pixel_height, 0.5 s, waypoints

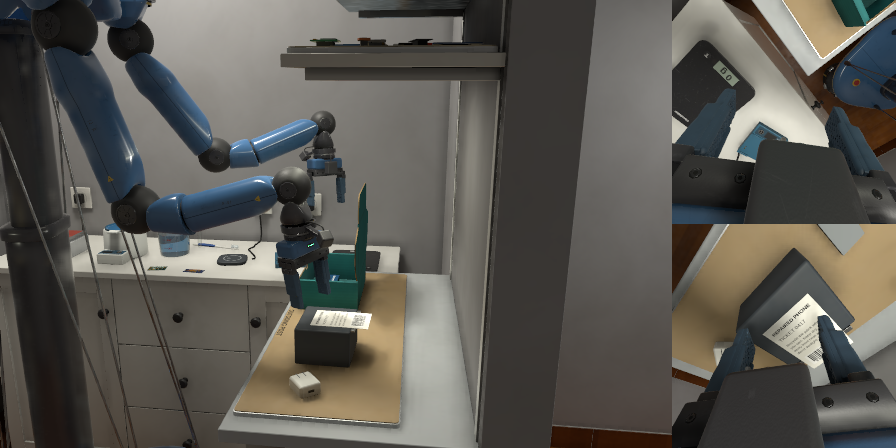R -51 427 1092, 15 99 1, 67 -11 73, 67. L -29 360 1681, 4 99 -11, -84 -3 -54, 94. Base. Camera 562, 0 25 97, 100 0 0

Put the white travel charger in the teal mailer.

R303352086502537517500 L325199203500500500500 B500500500
